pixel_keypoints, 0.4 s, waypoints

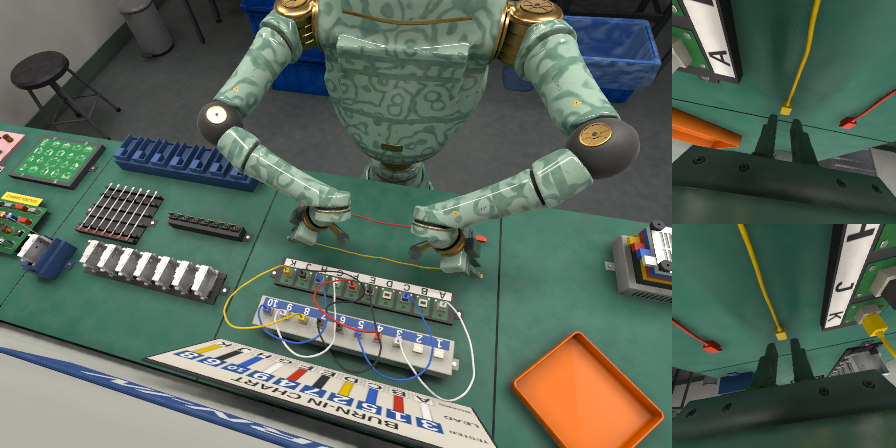R -108 26 904, -48 31 82, -26 84 -48, 20. L 325 105 811, 64 52 57, 26 -84 47, 20. Base. Camera 818, -9 -51 -86

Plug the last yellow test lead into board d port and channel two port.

R479497525461510522456528523 L612535526635560524634582525
